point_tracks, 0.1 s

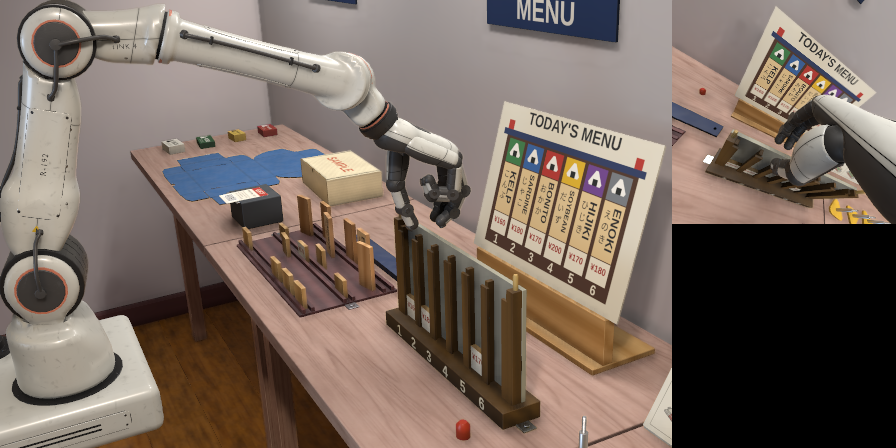R 154 -13 1367, 8 92 38, 95 -19 24, 27, tips 22 42 177, 33 90 178, 9 91 177, -14 57 93, -30 55 84. Base. Camera 732, -8 -93 -36
0: (421.5, 148.4, 1.322)
1: (411.9, 218.0, 1.361)
2: (437.2, 212.9, 1.372)
3: (0.022, 0.042, 0.177)
4: (0.033, 0.090, 0.178)
5: (0.009, 0.091, 0.177)
6: (-0.014, 0.057, 0.093)
7: (-0.030, 0.055, 0.084)
base: (0.000, 0.000, 0.000)

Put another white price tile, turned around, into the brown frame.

0: (416.4, 140.3, 1.326)
1: (406.2, 209.5, 1.367)
2: (432.9, 206.0, 1.371)
5: (0.009, 0.090, 0.177)
7: (-0.030, 0.055, 0.085)
